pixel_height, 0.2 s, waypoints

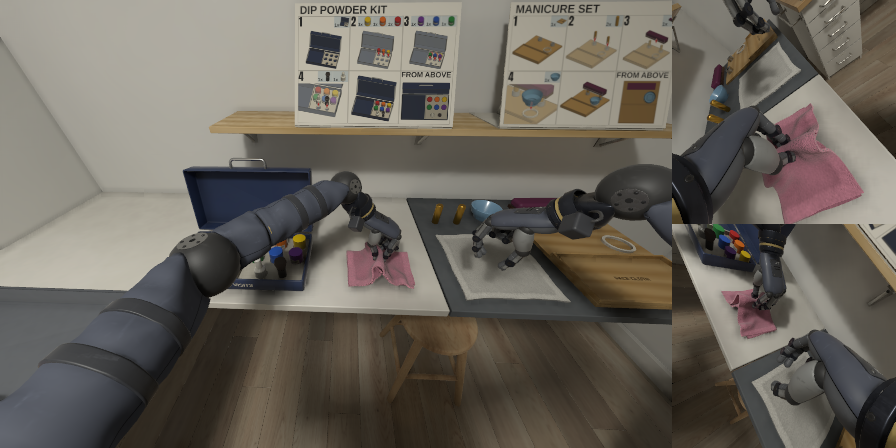R 324 344 352, 0 100 0, -54 0 84, 30, tips 15 24 124, 24 69 126, 7 69 126, -10 40 66, -21 39 59. L 122 442 456, -1 100 0, -100 -1 0, 4, tips 15 -33 125, 22 -51 126, 6 -52 126, -13 -47 122, -28 -49 109. Base. Head -4 36. Camera 497, 0 59 81, 100 0 0

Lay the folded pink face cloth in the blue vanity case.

R491256152500500500501t500500500i500500500m500501500r500500499l500500500 L380248087500495500496t506452473i496527485m499515491r500500500l500500500
